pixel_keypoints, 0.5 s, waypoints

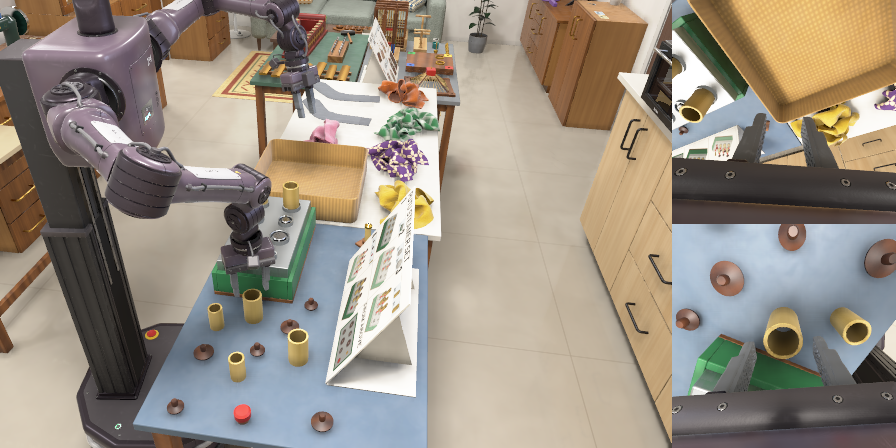R -198 148 1227, -3 81 58, -93 20 -32, 59. L -86 -330 1545, 17 89 42, 65 -43 63, 36. Base. Camera 937, 3 -81 -58

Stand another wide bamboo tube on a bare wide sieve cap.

R412548515 L462270500
